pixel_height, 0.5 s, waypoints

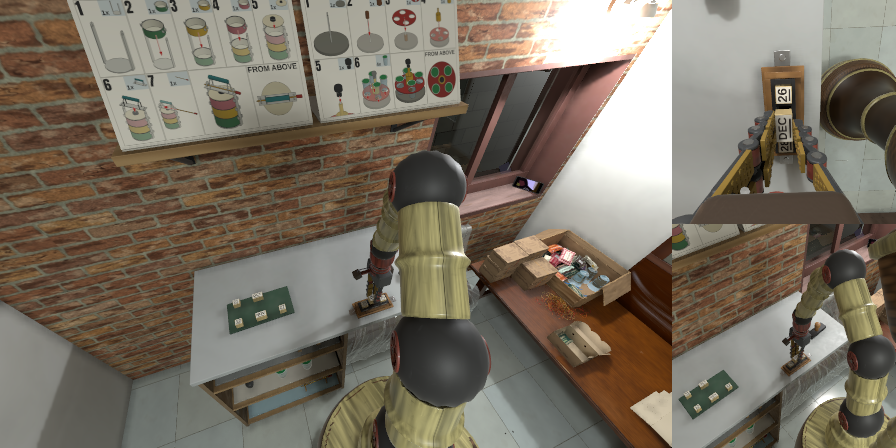R 144 879 532, 0 100 0, 33 0 -94, 21. Camera 953, 0 69 72, 100 0 0

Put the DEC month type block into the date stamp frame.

R373296063500500500493
